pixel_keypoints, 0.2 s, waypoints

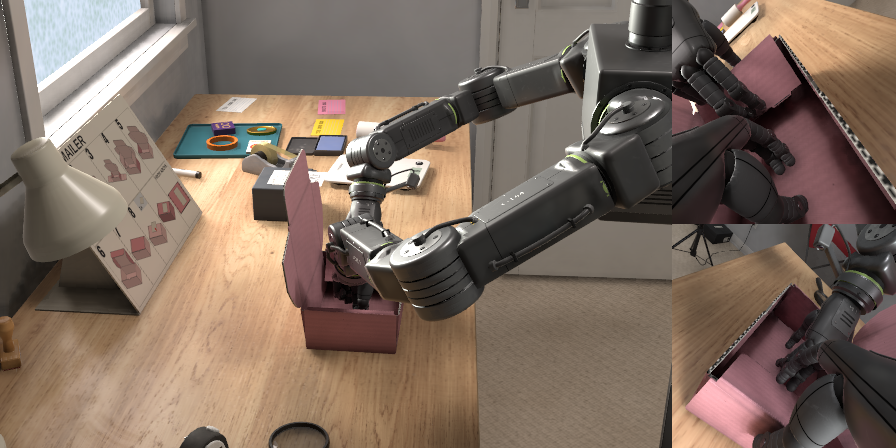R 60 76 1679, 2 90 44, -19 43 -88, 50, tips 12 6 104, 20 68 105, 5 69 105, -8 34 54, -18 33 50. L 43 154 1603, 2 94 35, 3 35 -94, 28, tips 12 -19 104, 20 -60 105, 5 -60 105, -8 -34 56, -18 -33 50. Base. Camera 1590, -2 -90 -43

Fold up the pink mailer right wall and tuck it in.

R531472501534559488532568513t503535492i499484498m500485496r500500498l501500498 L524548504526657500524637504t500500500i502488502m500499501r500500499l500500500 B500500500
